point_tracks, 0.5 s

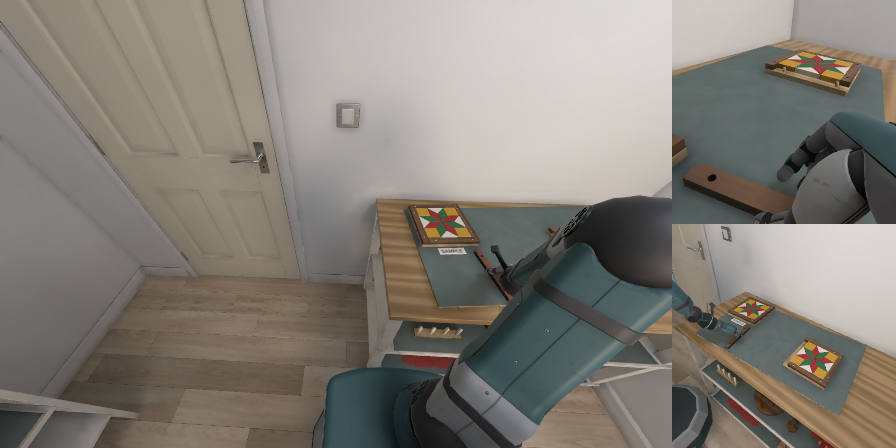R 536 154 748, -7 18 98, 99 -8 8, 21, tips 15 21 124, 15 72 125, 7 43 74. Base. Camera 680, 0 -71 -71
0: (528.2, 269.8, 0.631)
1: (489.6, 269.7, 0.747)
2: (501.2, 268.4, 0.750)
3: (0.015, 0.021, 0.124)
4: (0.015, 0.072, 0.125)
5: (0.007, 0.043, 0.074)
base: (0.000, 0.000, 0.000)

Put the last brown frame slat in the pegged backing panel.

0: (525.6, 272.4, 0.641)
1: (489.4, 272.1, 0.758)
2: (498.1, 271.1, 0.760)
3: (0.015, 0.028, 0.124)
4: (0.015, 0.065, 0.125)
5: (0.006, 0.043, 0.074)
